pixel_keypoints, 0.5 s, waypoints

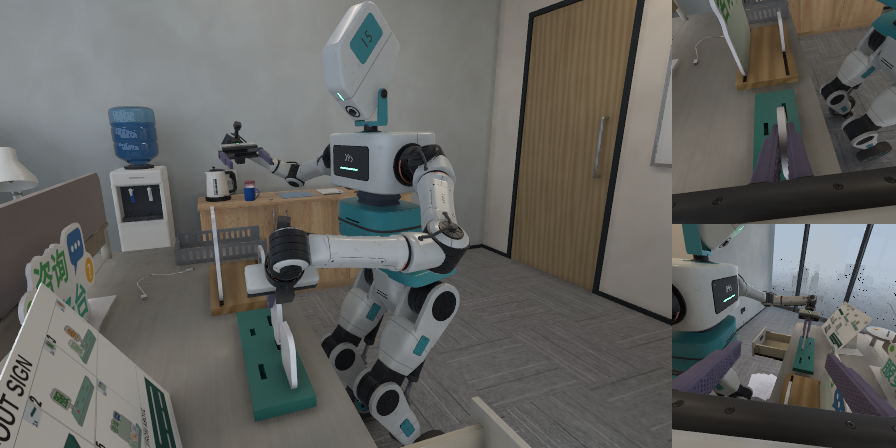R -295 -212 1309, 48 43 -76, -88 17 -45, 128. L -132 165 819, -22 47 85, 95 -10 30, 9. Base. Camera 1208, -2 -97 -24

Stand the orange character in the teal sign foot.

R405392500 L445587505443615502435618505 B499500500
